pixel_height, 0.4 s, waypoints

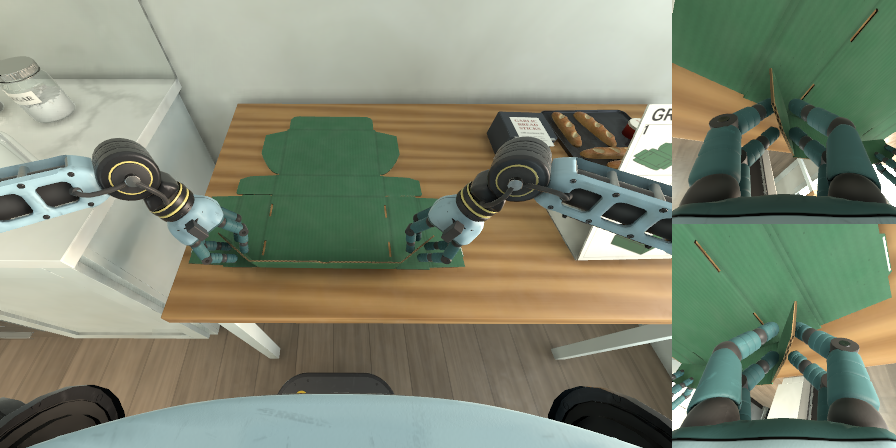R 167 459 257, -34 94 0, 78 28 -56, 11, tips 19 -13 131, 19 14 131, -19 12 131, -19 -13 131. L -200 459 255, 34 94 -1, 78 -28 56, 9, tips 18 12 131, 19 -14 131, -19 -13 131, -19 13 131. Base. Head 0 56. Camera 515, 0 83 56, 100 0 0

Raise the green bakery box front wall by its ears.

R405237060521435493497t500500500i500496499m500500500r500501499 L249238060522565507499t500500500i500501500m500500500r500498500 B500500500
